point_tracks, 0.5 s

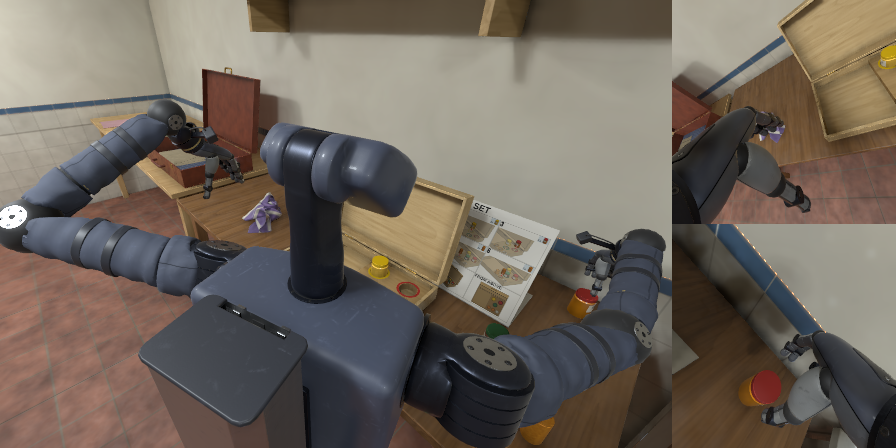R 730 164 899, -1 86 52, 51 -44 74, 78, tips 15 0 125, 23 93 125, 6 93 126, -10 40 66, -21 39 59. L -298 -100 844, -2 86 51, -48 44 -76, 96, tips 15 12 123, 21 -106 124, 4 -106 125, -13 -107 122, -28 -104 102. Base. Camera 708, 2 -86 -51
0: (611.6, 246.2, 0.837)
1: (593.7, 291.1, 0.863)
2: (590.6, 271.3, 0.935)
3: (0.015, 0.000, 0.125)
4: (0.023, 0.093, 0.125)
5: (0.006, 0.093, 0.126)
6: (-0.010, 0.040, 0.066)
7: (-0.021, 0.039, 0.059)
10: (215.3, 140.8, 0.782)
11: (206.0, 193.5, 0.800)
12: (238.7, 178.1, 0.888)
13: (0.015, 0.012, 0.123)
14: (0.021, -0.106, 0.124)
15: (0.004, -0.106, 0.125)
16: (-0.013, -0.107, 0.122)
17: (-0.028, -0.104, 0.102)
base: (0.000, 0.000, 0.000)

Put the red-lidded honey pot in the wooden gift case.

0: (603.6, 259.8, 0.861)
1: (585.9, 301.6, 0.891)
2: (583.6, 284.3, 0.954)
3: (0.015, 0.006, 0.125)
4: (0.023, 0.086, 0.125)
5: (0.006, 0.087, 0.126)
10: (215.3, 140.8, 0.782)
11: (206.0, 193.5, 0.800)
12: (238.6, 178.1, 0.888)
